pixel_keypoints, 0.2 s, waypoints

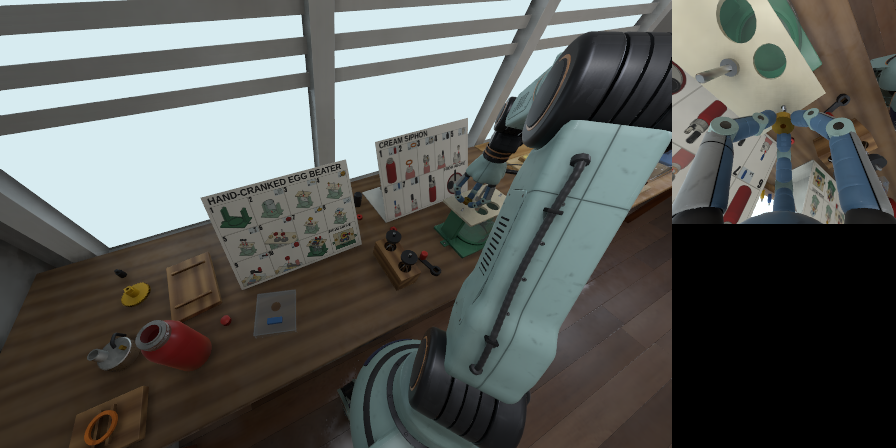R 409 -75 693, -1 66 75, -70 54 -48, 19, tips 0 -18 146, 15 9 146, -15 8 145. Base. Head -25 50. Camera 666, 0 -64 -77

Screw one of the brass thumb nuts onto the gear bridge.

R649416502631462497627467508t499512494i489491494m511491494 B500500500 E501500
